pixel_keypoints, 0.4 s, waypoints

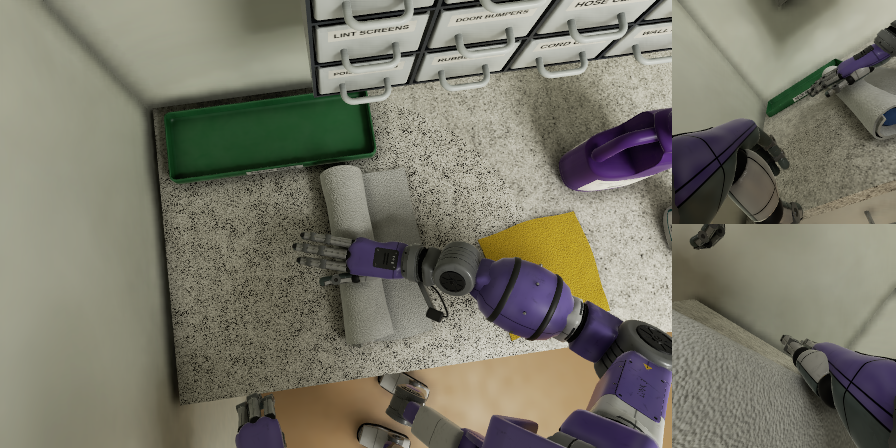R 14 75 930, -47 5 88, -87 -22 -45, 30, tips 56 104 74, 27 143 97, 4 154 102, -17 145 97. L -100 313 789, -6 1 100, 34 94 1, 42, tips 15 -18 124, 21 -75 125, 4 -76 125, -12 -76 122. Base. Camera 951, 1 -15 -99

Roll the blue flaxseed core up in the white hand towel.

R515568497493567496473561498t500500500i500500500m500500500r500500500 L431841500445820500429762500t500500500i500500500m500500499r500500500 B500500500
